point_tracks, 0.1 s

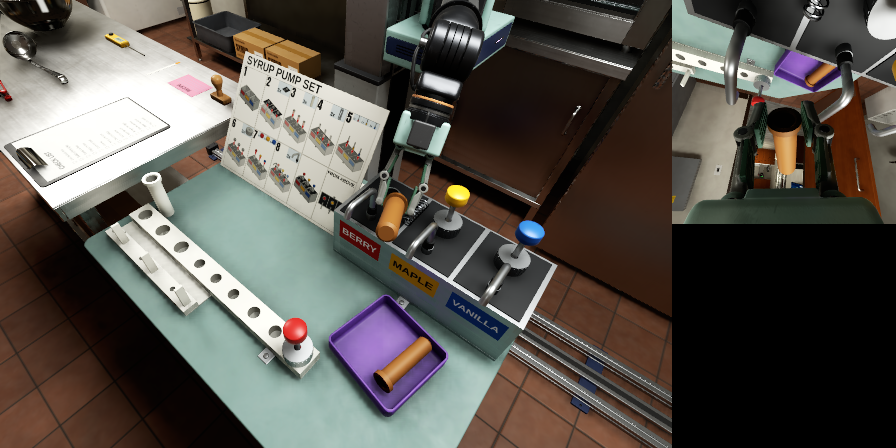R 99 -39 580, -28 90 32, 93 33 -13, 37. Base. Camera 634, 2 -66 -75
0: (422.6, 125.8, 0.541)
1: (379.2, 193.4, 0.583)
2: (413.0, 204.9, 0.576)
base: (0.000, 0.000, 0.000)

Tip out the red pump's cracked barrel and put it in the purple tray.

0: (403.8, 137.8, 0.509)
1: (367.2, 211.8, 0.551)
2: (394.6, 215.1, 0.564)
